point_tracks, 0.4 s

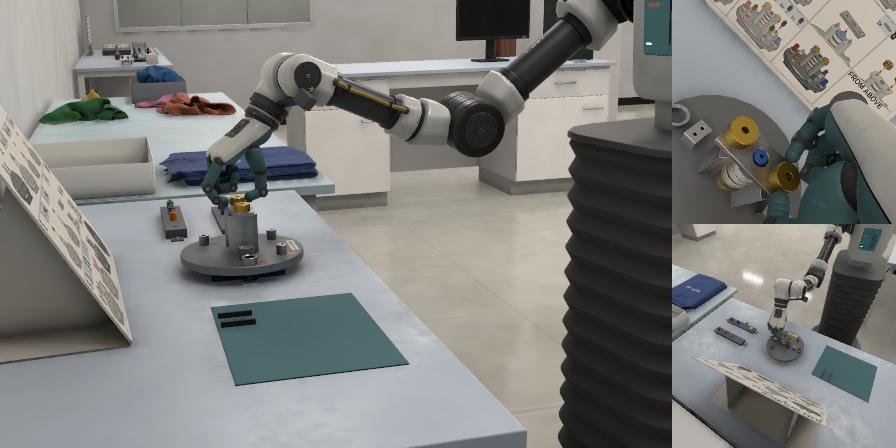R -157 -29 1387, 3 97 26, -88 15 -46, 15, tips 17 26 107, 17 68 108, 6 44 73, -10 40 65, -22 40 58. Base. Camera 407, -2 -97 -25
0: (231.7, 129.6, 1.356)
1: (246.2, 203.3, 1.395)
2: (225.9, 206.3, 1.379)
3: (0.017, 0.026, 0.107)
4: (0.017, 0.068, 0.108)
5: (0.006, 0.044, 0.073)
6: (-0.010, 0.040, 0.065)
7: (-0.022, 0.040, 0.058)
base: (0.000, 0.000, 0.000)

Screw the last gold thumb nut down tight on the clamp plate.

0: (231.3, 128.7, 1.357)
1: (241.6, 201.8, 1.400)
2: (228.2, 206.2, 1.372)
4: (0.018, 0.068, 0.108)
6: (-0.009, 0.040, 0.066)
7: (-0.022, 0.039, 0.060)
